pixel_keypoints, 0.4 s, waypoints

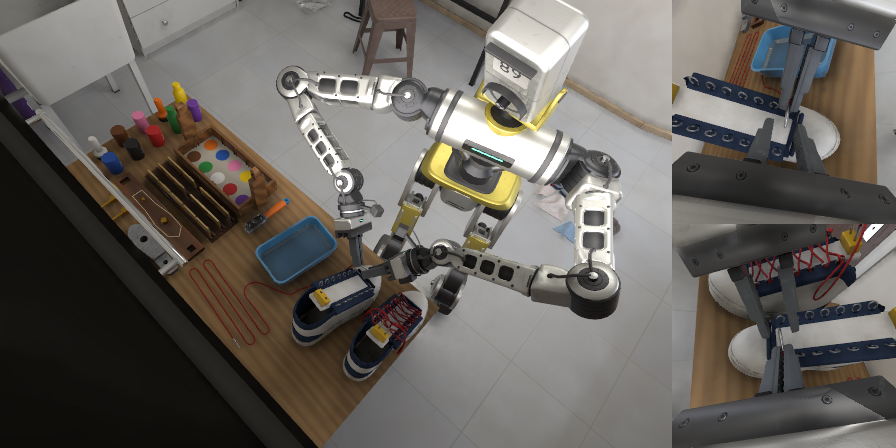R 57 97 1077, 12 98 14, -53 18 -83, 3. L 88 123 1063, -78 27 56, 53 -18 83, 28. Base. Camera 1859, 5 -49 -87

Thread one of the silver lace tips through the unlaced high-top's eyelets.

R515485502522552499519554505 L577556496 B500500500
